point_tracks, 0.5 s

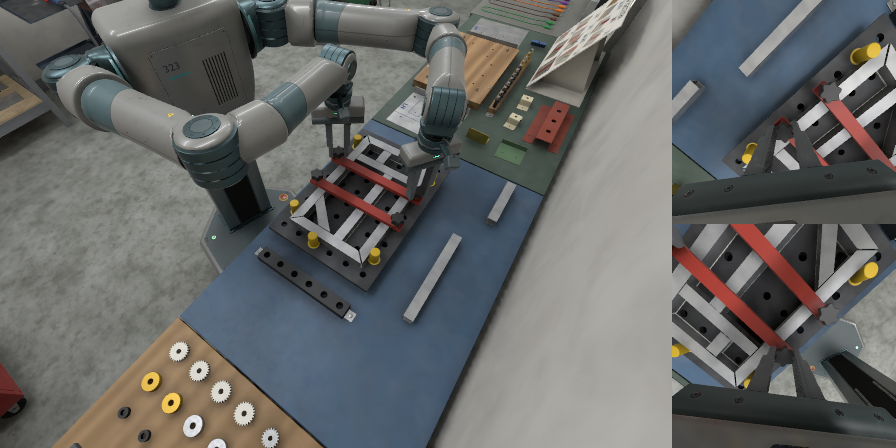R 7 -205 900, 2 53 85, -100 2 1, 30. L 210 -83 819, 2 53 85, -94 30 -17, 30. Base. Camera 755, -2 -53 -85
0: (336.9, 116.4, 0.798)
1: (346.4, 150.5, 0.899)
2: (328.7, 151.0, 0.900)
10: (426.7, 158.0, 0.717)
11: (407.4, 193.5, 0.815)
12: (424.8, 188.0, 0.823)
base: (0.000, 0.000, 0.000)

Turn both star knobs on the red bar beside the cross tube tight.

0: (336.6, 116.5, 0.797)
1: (348.4, 149.9, 0.900)
2: (326.6, 151.9, 0.898)
10: (426.4, 158.0, 0.717)
11: (405.8, 195.1, 0.812)
12: (426.3, 186.6, 0.825)
